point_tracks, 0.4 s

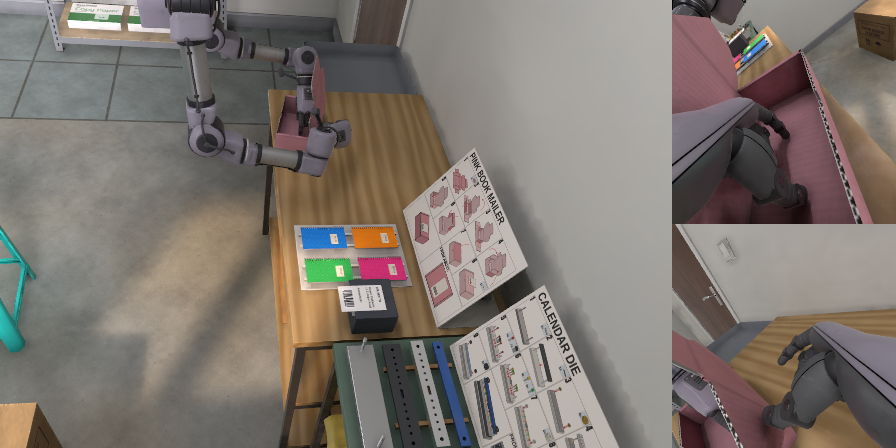R -21 -304 1775, -38 -22 90, 92 -19 35, 38, tips 15 9 124, 23 80 126, 5 44 74, -11 40 66, -27 38 59. L -120 -341 1948, -14 65 75, -21 -75 62, 44, tips 15 -5 124, 24 -84 126, 5 -43 74, -11 -40 66, -27 -37 60. Base. Camera 2039, 14 -66 -73
0: (343.5, 128.3, 1.667)
1: (319.7, 127.1, 1.765)
2: (336.7, 124.6, 1.785)
3: (0.015, 0.009, 0.124)
4: (0.023, 0.080, 0.126)
5: (0.005, 0.044, 0.074)
6: (-0.011, 0.040, 0.066)
7: (-0.027, 0.038, 0.059)
10: (303.3, 95.2, 1.859)
11: (298.4, 118.0, 1.968)
12: (301.7, 129.9, 1.929)
13: (0.015, -0.005, 0.124)
14: (0.024, -0.084, 0.126)
15: (0.005, -0.043, 0.074)
16: (-0.011, -0.040, 0.066)
17: (-0.027, -0.037, 0.060)
base: (0.000, 0.000, 0.000)

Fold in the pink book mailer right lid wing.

0: (357.5, 135.9, 1.663)
1: (330.8, 134.6, 1.759)
2: (351.9, 131.4, 1.784)
3: (0.015, -0.001, 0.123)
4: (0.024, 0.087, 0.126)
7: (-0.027, 0.038, 0.060)
10: (302.0, 98.3, 1.865)
11: (296.9, 120.8, 1.974)
12: (300.1, 132.6, 1.935)
14: (0.025, -0.100, 0.125)
17: (-0.027, -0.038, 0.060)
